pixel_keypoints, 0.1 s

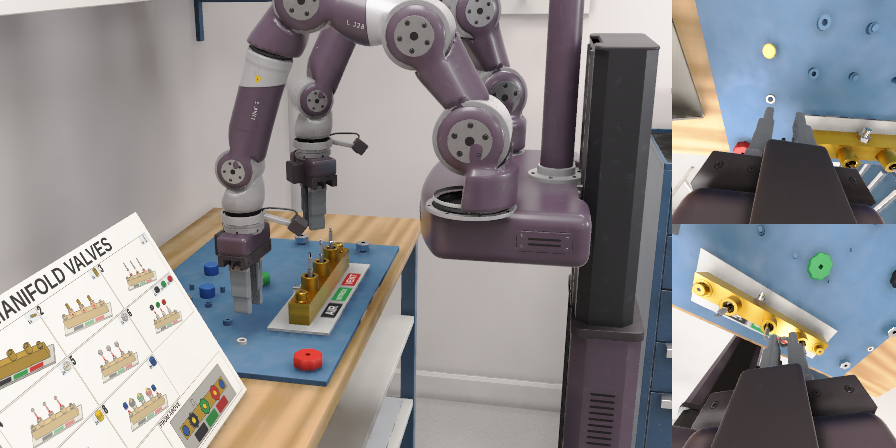R -40 -5 1501, 1 95 31, -46 -27 85, 15. L -142 124 1338, 2 95 31, 34 -30 89, 29. Base. Camera 590, -2 -95 -30

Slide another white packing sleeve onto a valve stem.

R481404485486505486479498484 L401526489410623488397641488 B500500500
